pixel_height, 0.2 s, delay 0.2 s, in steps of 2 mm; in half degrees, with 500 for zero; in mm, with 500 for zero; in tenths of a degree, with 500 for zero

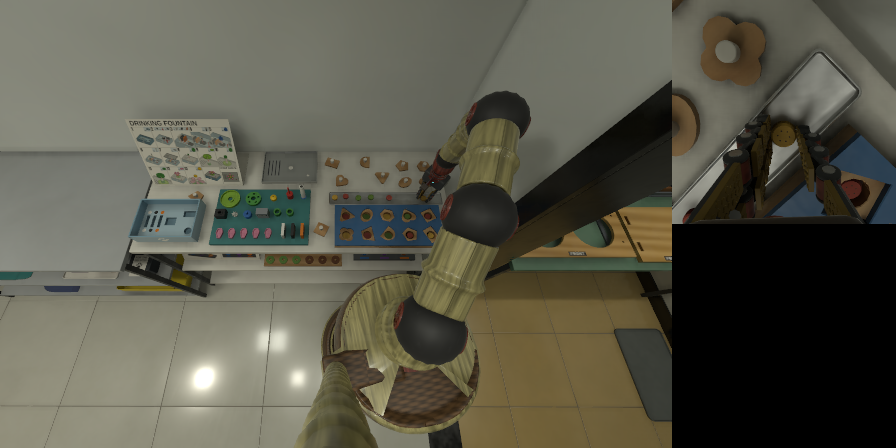R 399 1037 604, 0 100 0, 71 0 -71, 26. Base. Camera 1867, 0 91 41, 100 0 0

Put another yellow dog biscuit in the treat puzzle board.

R425193427500500500499 B500500500
